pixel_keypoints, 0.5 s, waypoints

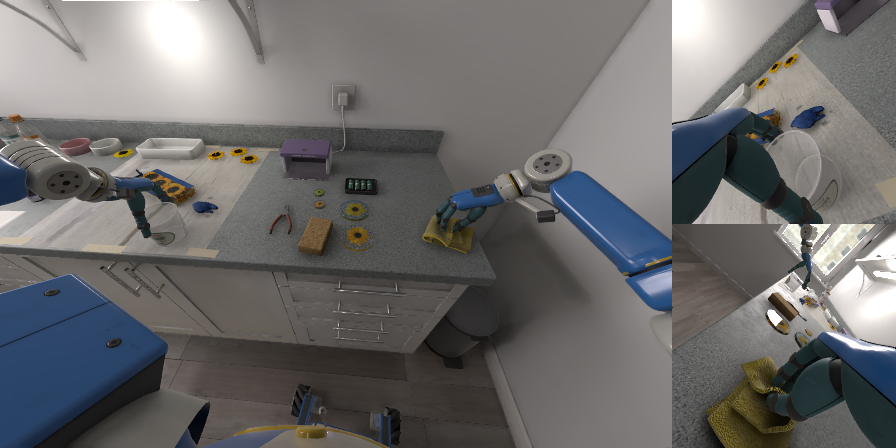R 296 8 588, -18 67 72, -97 -25 0, 8, tips 15 33 124, 21 57 126, 4 57 126. L -448 -21 563, 0 70 71, 11 71 -70, 96, tips 15 12 123, 21 -106 124, 4 -106 125. Base. Head 12 45. Camera 462, 0 -70 -71

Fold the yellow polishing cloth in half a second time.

R640451501612504502605501500t500508500i500491499m500490500 L291425500t500500501i500500500m500499500 B500500500
